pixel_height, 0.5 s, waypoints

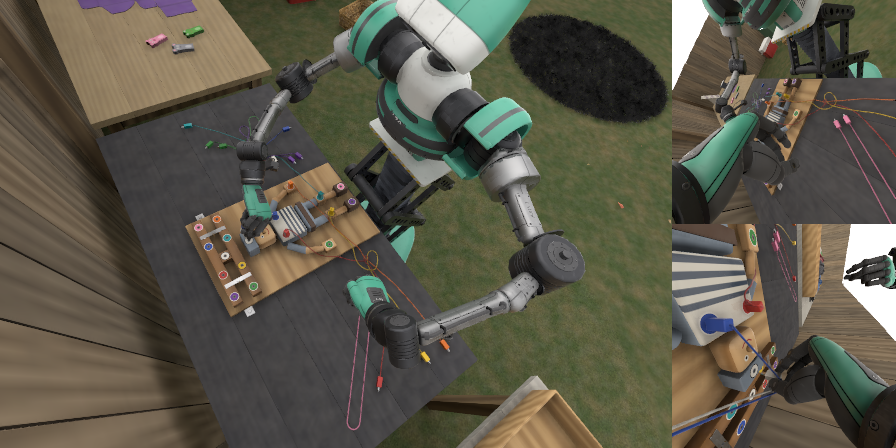R -151 830 394, -49 70 -51, 72 0 -70, 2, tips 23 35 125, 22 59 127, 5 44 116, -9 33 67, -20 34 60. L 135 706 176, -20 98 -1, 4 0 -100, 9, tips 21 -30 124, 21 -63 125, 5 -44 116, -9 -33 67, -20 -34 60. Base. Camera 928, 11 88 46, 99 -12 0

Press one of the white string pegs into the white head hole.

R246233092500500500498t500507498i499493498m500500500r500500500l501500500 L358303222500500500501t500500500i500500500m500500500r500500501l501500500
